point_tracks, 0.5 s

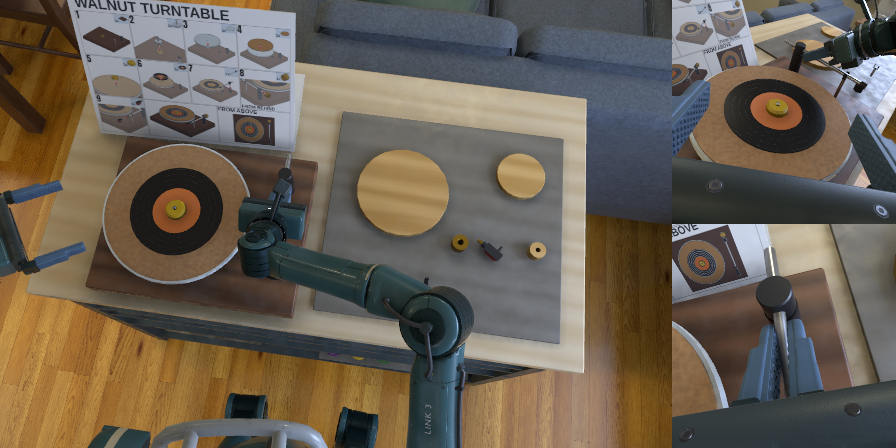R -100 -59 1096, 10 -51 85, 99 14 -4, 8. L -442 -11 951, 87 -34 37, 45 85 -28, 108. Base. Camera 1137, 0 -31 -95
0: (268.9, 224.3, 0.993)
1: (274.3, 190.7, 1.096)
2: (289.0, 192.8, 1.095)
10: (-15.6, 242.1, 0.907)
11: (77.2, 250.1, 0.933)
12: (52.0, 183.7, 0.969)
base: (0.000, 0.000, 0.000)

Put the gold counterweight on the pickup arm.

0: (269.1, 224.7, 0.995)
1: (269.7, 190.0, 1.098)
2: (293.7, 193.4, 1.097)
10: (-15.7, 241.8, 0.907)
11: (77.0, 249.8, 0.933)
12: (51.9, 183.5, 0.969)
